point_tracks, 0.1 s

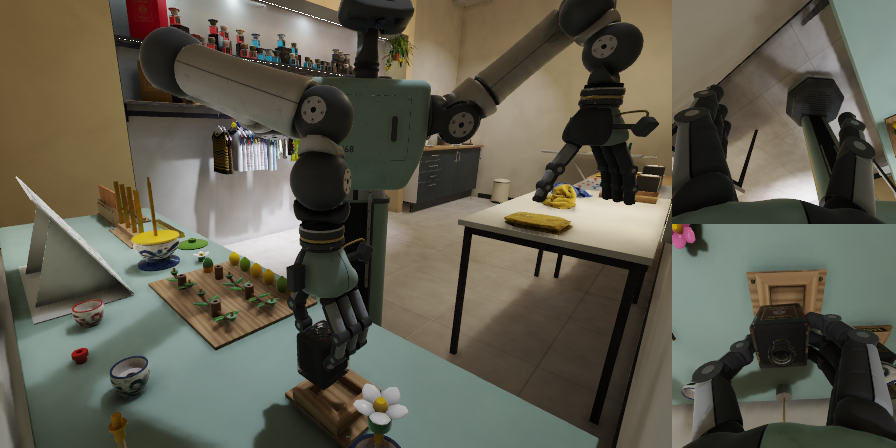R -17 170 495, 1 97 26, 74 17 -65, 51, tips 0 -38 145, 23 31 146, 0 31 146, -23 31 146. L 437 -54 613, -2 96 27, -100 1 -9, 126, tips 0 76 145, 23 -74 147, 0 -74 147, -23 -74 147. Base. Camera 412, 2 -96 -27
0: (321.5, 262.9, 0.463)
1: (306.4, 331.4, 0.518)
2: (341.8, 350.8, 0.472)
3: (0.000, -0.038, 0.145)
4: (0.023, 0.031, 0.146)
5: (0.000, 0.031, 0.146)
6: (-0.023, 0.031, 0.146)
10: (594.5, 122.7, 0.580)
11: (540.9, 192.6, 0.606)
12: (617.2, 192.7, 0.619)
13: (0.000, 0.076, 0.145)
14: (0.023, -0.074, 0.147)
15: (0.000, -0.074, 0.147)
16: (-0.023, -0.074, 0.147)
base: (0.000, 0.000, 0.000)

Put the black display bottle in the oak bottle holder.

0: (334.6, 264.9, 0.473)
1: (322.1, 333.6, 0.523)
2: (349.7, 349.2, 0.485)
3: (0.000, -0.015, 0.139)
4: (0.023, 0.019, 0.144)
5: (0.000, 0.018, 0.144)
6: (-0.023, 0.019, 0.144)
10: (594.2, 122.5, 0.580)
11: (540.8, 192.5, 0.606)
12: (617.1, 192.5, 0.619)
